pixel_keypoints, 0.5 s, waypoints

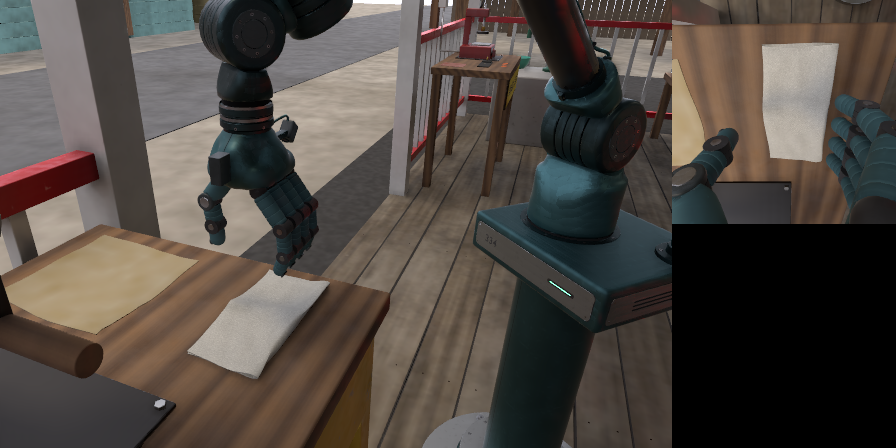R -102 21 625, -2 90 44, 93 18 -33, 91, tips 0 -55 145, 35 54 146, 12 54 147, -12 54 146, -35 54 147. Camera 1215, 1 -90 -44

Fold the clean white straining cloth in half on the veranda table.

R465311497426443499508466496t500499500i500500500m500501500r500500500l500501500
